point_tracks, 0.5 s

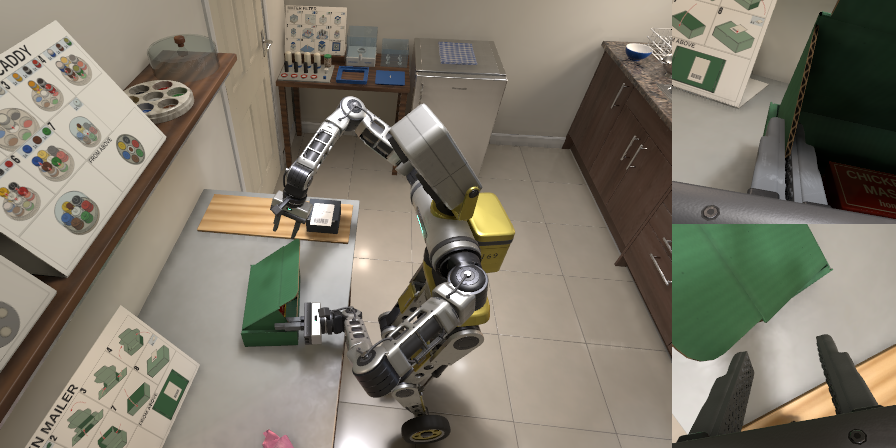R -157 21 1293, -27 72 63, -92 -39 4, 49. L -163 288 1204, -100 4 -1, -4 -71 70, 2. Base. Camera 1156, 0 -71 -71
0: (292.2, 200.1, 1.217)
1: (294.3, 234.0, 1.291)
2: (273.7, 225.4, 1.294)
10: (320.0, 321.6, 1.206)
11: (278.4, 320.1, 1.212)
12: (277.9, 326.8, 1.196)
base: (0.000, 0.000, 0.000)

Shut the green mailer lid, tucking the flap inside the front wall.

0: (282.9, 224.9, 1.138)
1: (291.9, 257.8, 1.216)
2: (267.9, 255.2, 1.210)
10: (320.0, 321.9, 1.206)
11: (278.3, 321.1, 1.212)
12: (278.0, 327.4, 1.198)
